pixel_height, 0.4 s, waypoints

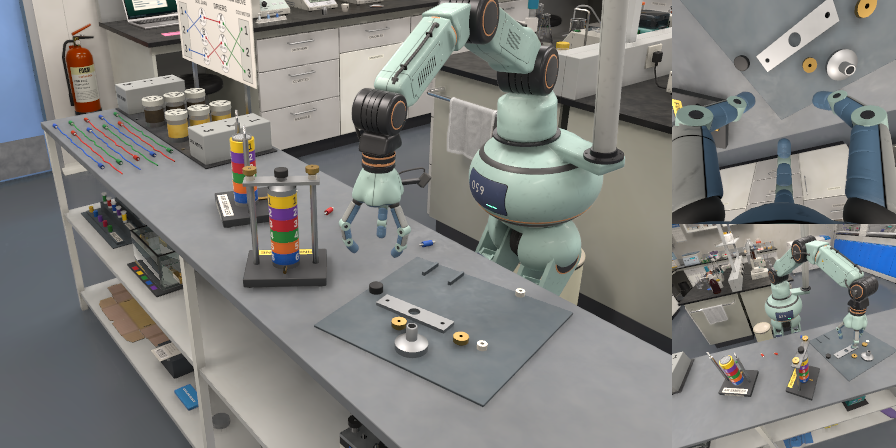R 65 614 1178, -1 100 0, -24 0 -97, 71, tips 0 -44 146, 38 22 147, -38 22 146. Base. Camera 783, -1 44 90, 100 2 0

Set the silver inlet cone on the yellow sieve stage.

R412322059497500501501t500500500i500500500m500500500
